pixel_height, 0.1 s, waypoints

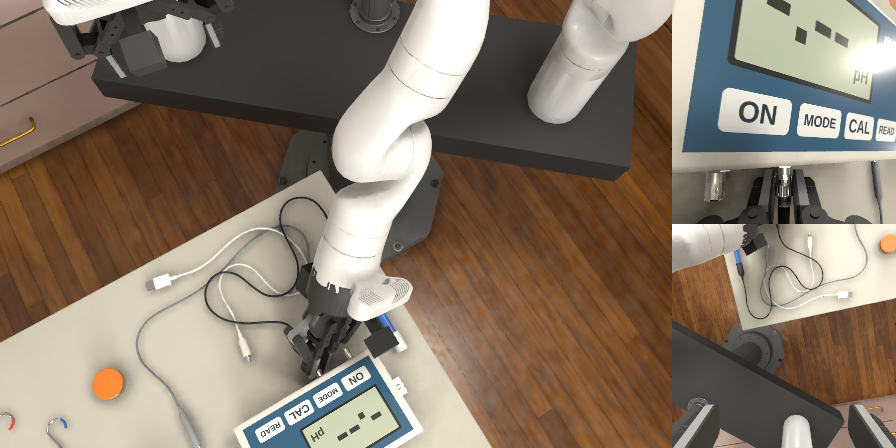R -165 515 337, 7 100 -4, -95 6 -31, 85. L -31 831 81, -24 74 -62, -71 -57 -41, 13. Camera 880, -1 95 30, 100 1 0

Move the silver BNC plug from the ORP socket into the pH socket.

R164046365 L319360049501499497488
